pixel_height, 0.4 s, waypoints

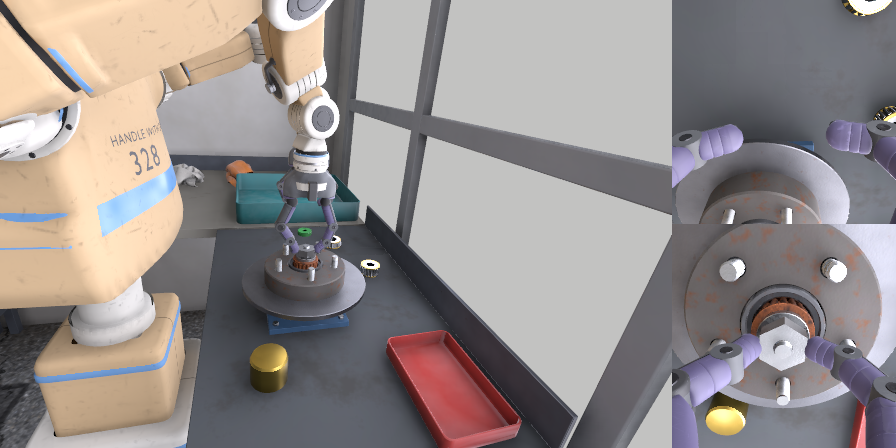R -33 288 581, 0 100 0, 98 0 22, 27, tips 0 -23 146, 0 21 147. L -49 276 771, 0 100 0, 96 0 27, 48, tips 0 33 131, 0 -32 131. Base. Camera 427, 3 38 92, 100 -8 0

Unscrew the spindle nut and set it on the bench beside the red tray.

R306245138501573500517t500493500i500509500 L306205151500500500499t500500500i500500500 B500500500
